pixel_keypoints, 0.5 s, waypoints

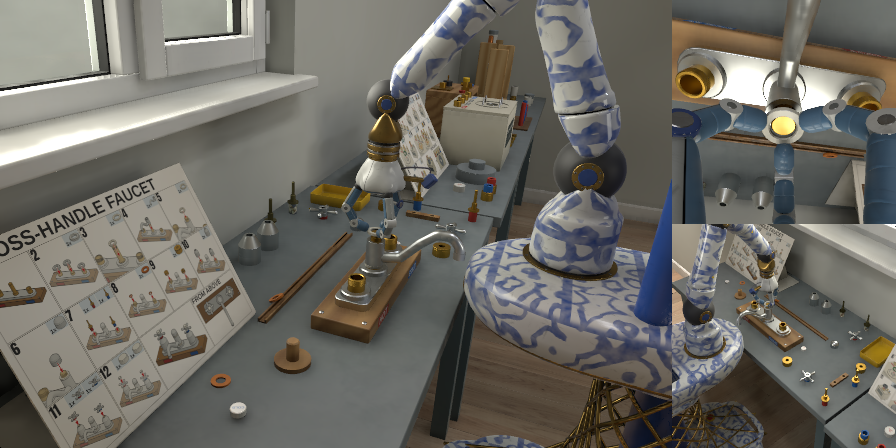R 77 16 1086, -6 92 39, -68 25 -69, 29, tips 0 -24 133, 20 11 133, -19 11 132. Base. Camera 556, 5 -92 -38

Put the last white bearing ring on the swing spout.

R543433505543518500532525509t500506497i492495496m506494496 B500500500
